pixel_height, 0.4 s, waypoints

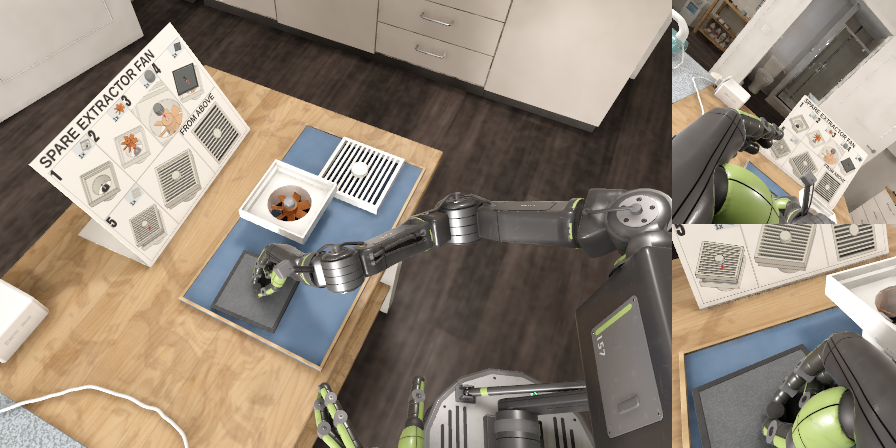R -155 897 424, -57 78 -26, -40 1 92, 5, tips 15 31 124, 16 58 126, 6 44 72, -10 40 64, -21 39 58. L 43 627 154, -12 12 99, 99 6 11, 96, tips 15 12 123, 21 -106 124, 4 -106 125, -13 -107 122, -28 -104 102. Camera 926, 0 85 53, 100 0 0

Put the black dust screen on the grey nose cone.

R255268084500501500495t501516496i502485495m500500495r500500495l501500497 L371389299500500500500
